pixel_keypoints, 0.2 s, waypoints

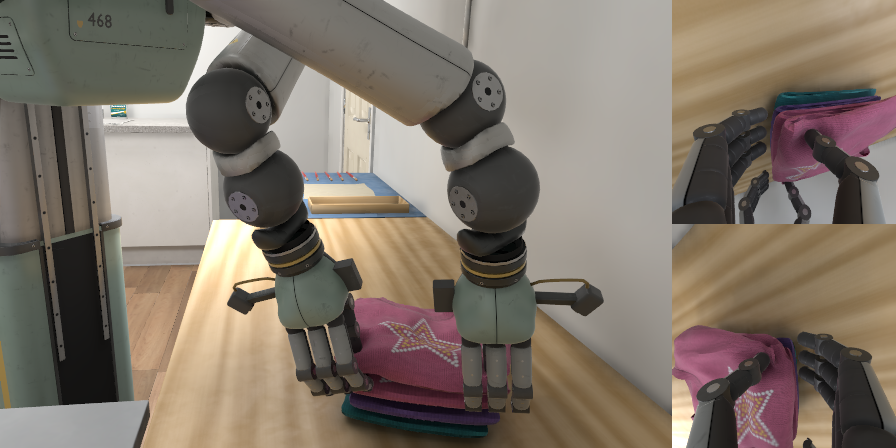R 172 170 567, 15 86 49, -18 51 -84, 32, tips 0 -26 145, 23 24 147, 0 24 146, -23 24 146. L 14 159 599, 36 83 43, 18 -51 84, 43, tips 0 33 145, 23 -27 147, 0 -28 147, -23 -28 147. Base. Camera 398, 3 -96 -27

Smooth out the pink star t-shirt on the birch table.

R658549492657666490661725466t500493500i500506500m500506500r500507500 L472536490516640490505703467t500505500i500493500m500492499r500492499 B500500500
